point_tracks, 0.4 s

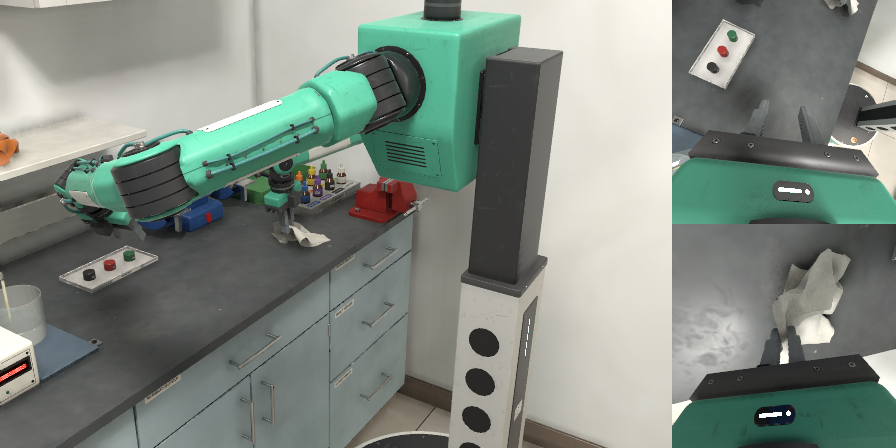R -132 8 1941, 8 85 52, 52 -48 71, 11. L -440 20 1506, 18 46 87, 96 13 -27, 45. Base. Camera 832, 1 -92 -39
0: (281.6, 187.5, 1.879)
1: (283.5, 228.8, 1.930)
2: (290.1, 223.3, 1.952)
10: (101.3, 205.2, 1.402)
11: (141.2, 234.6, 1.498)
12: (114.5, 230.6, 1.515)
base: (0.000, 0.000, 0.000)

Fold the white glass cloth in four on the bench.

0: (276.6, 194.9, 1.867)
1: (279.2, 235.8, 1.920)
2: (284.8, 231.1, 1.938)
10: (101.3, 205.3, 1.402)
11: (141.2, 234.7, 1.498)
12: (114.4, 230.7, 1.515)
